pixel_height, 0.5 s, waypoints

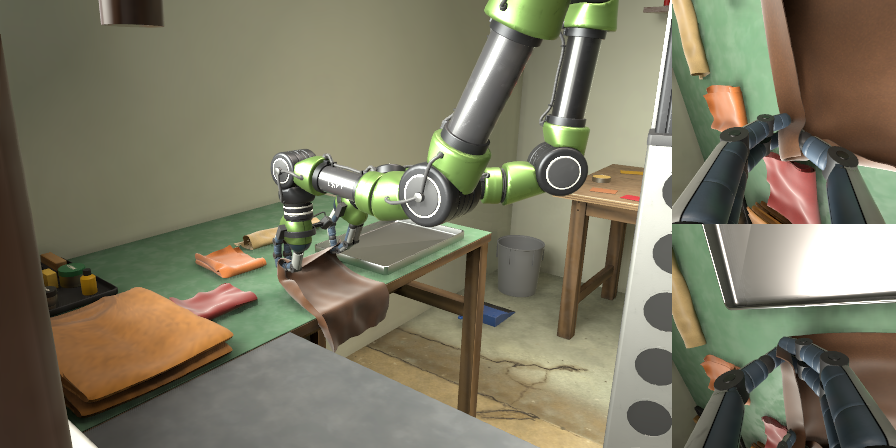R -5 469 1319, -31 90 29, 66 43 -61, 0, tips 0 -5 146, 12 3 147, -12 5 148. L -117 469 1203, -28 83 49, 41 56 -72, 0, tips 0 7 144, 12 -1 146, -12 -4 146. Base. Camera 534, 0 30 95, 100 1 0

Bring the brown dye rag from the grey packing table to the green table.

R328244059495499494500t500519489i500485493m500483492 L277262059496498498500t500484491i500512493m500514493 B500500500
